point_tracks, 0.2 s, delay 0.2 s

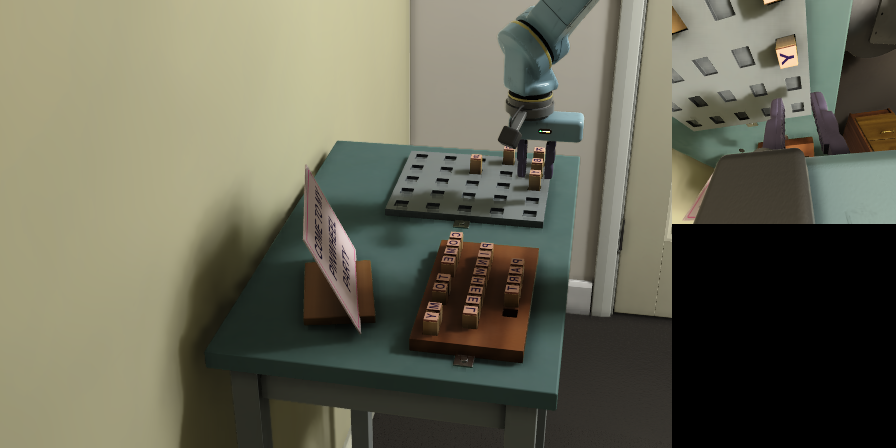R 284 -83 1500, 4 89 46, 97 8 -23, 27. Camera 1516, -4 -88 -47
0: (529.5, 91.0, 1.445)
1: (509.2, 166.2, 1.505)
2: (541.2, 168.4, 1.495)

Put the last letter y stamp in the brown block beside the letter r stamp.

0: (532.3, 82.4, 1.479)
1: (512.3, 156.2, 1.539)
2: (543.6, 158.3, 1.529)
